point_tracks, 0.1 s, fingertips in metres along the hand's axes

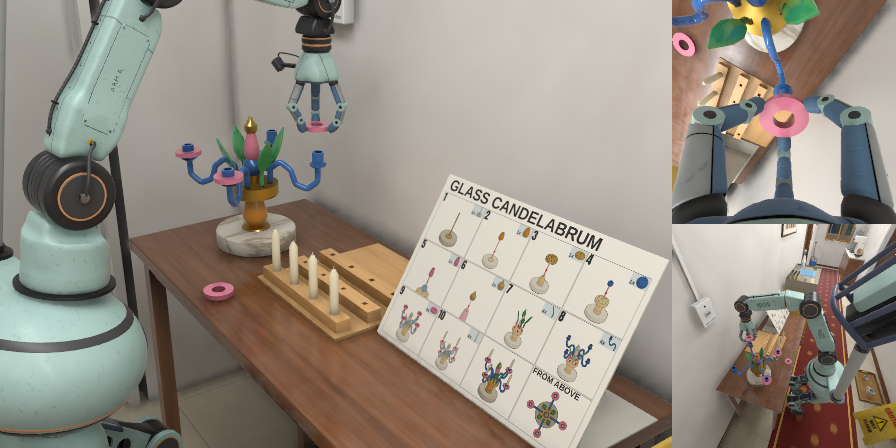R -40 -207 1545, -1 92 39, 83 -20 51, 50, tips 0 -32 146, 28 16 146, -30 17 146. Base. Camera 669, -1 -93 -38
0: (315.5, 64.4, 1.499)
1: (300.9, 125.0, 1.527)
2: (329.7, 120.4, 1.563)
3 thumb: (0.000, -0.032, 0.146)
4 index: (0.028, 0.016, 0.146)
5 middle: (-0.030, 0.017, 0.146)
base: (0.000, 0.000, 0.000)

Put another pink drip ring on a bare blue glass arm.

0: (316.0, 69.5, 1.501)
1: (304.5, 129.4, 1.533)
2: (327.2, 125.6, 1.562)
3 thumb: (0.000, -0.015, 0.140)
4 index: (0.007, 0.004, 0.137)
5 middle: (-0.008, 0.005, 0.137)
